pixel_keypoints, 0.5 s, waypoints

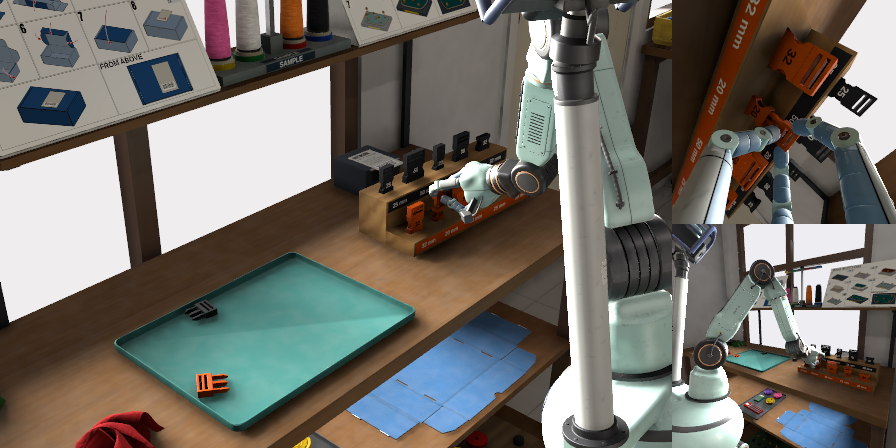R 227 -66 1825, -60 14 79, -36 -93 -11, 21, tips 0 -14 143, 20 8 145, -19 7 146. Base. Camera 879, -1 -89 -46

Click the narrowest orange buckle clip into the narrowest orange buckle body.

R647445503607468503603451504t500501500i490498496m511499496 B500500500
